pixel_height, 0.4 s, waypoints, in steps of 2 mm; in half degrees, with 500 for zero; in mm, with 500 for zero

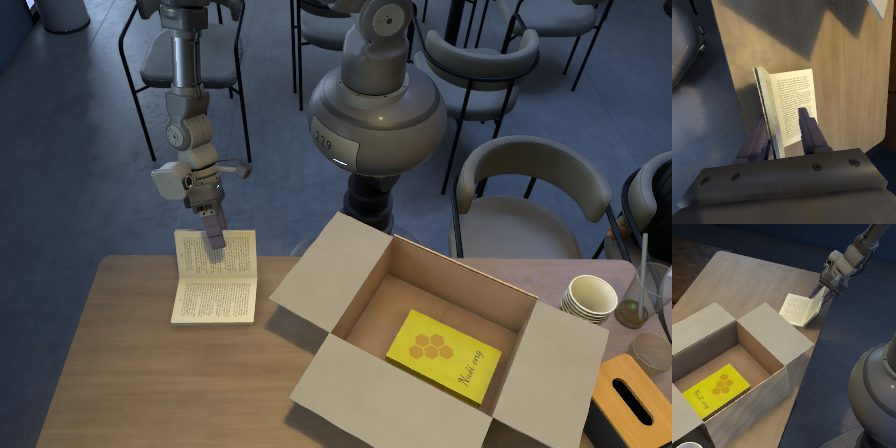R -217 864 711, 21 85 -48, 3 -50 -87, 41. Camera 1723, 2 75 66, 100 -3 0

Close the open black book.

R217251431535500503500
